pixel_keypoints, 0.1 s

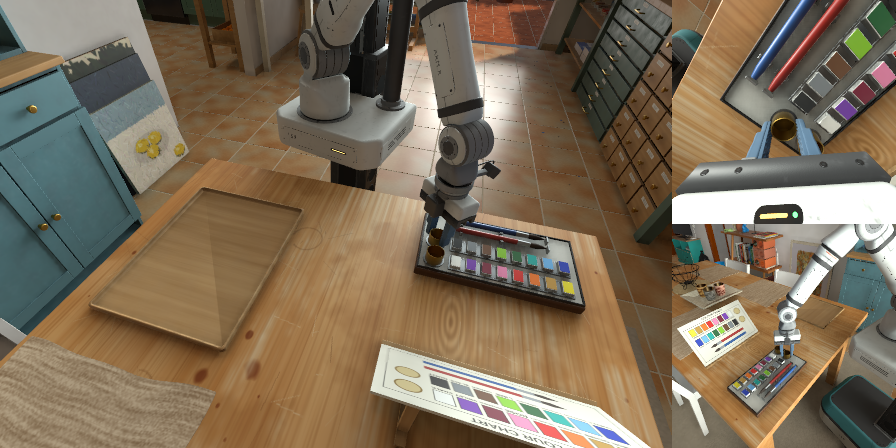R 219 22 735, 0 72 69, 46 62 -64, 34. Camera 574, 1 -72 -70

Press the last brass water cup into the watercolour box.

R611457516595516500601525530
